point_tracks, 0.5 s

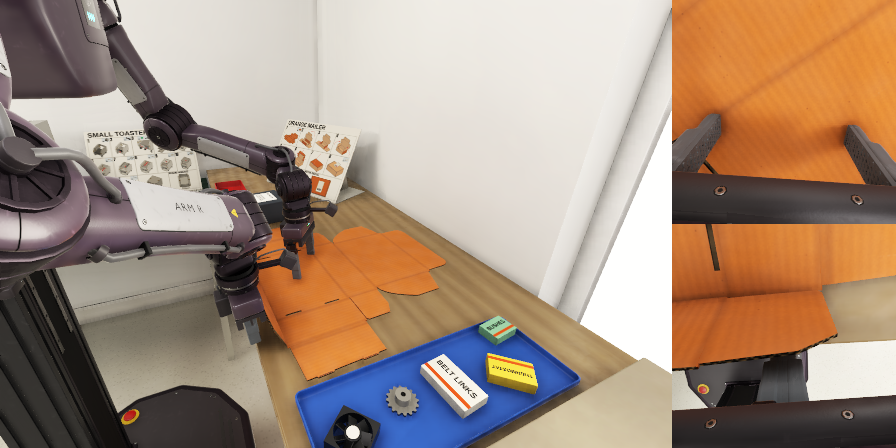R -152 207 597, 7 88 46, 43 39 -81, 0. L -83 98 841, 8 91 41, -21 42 -88, 110. Base. Camera 465, 1 -90 -43
0: (239.3, 283.1, 0.541)
1: (251.7, 331.0, 0.605)
2: (254.2, 338.3, 0.589)
10: (297.0, 218.5, 0.792)
11: (295.2, 274.4, 0.784)
12: (310.1, 248.4, 0.899)
base: (0.000, 0.000, 0.000)

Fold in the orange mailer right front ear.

0: (288.2, 271.5, 0.574)
1: (295.0, 318.2, 0.638)
2: (298.5, 324.8, 0.621)
10: (296.0, 221.5, 0.796)
11: (293.8, 277.3, 0.787)
12: (309.0, 251.1, 0.902)
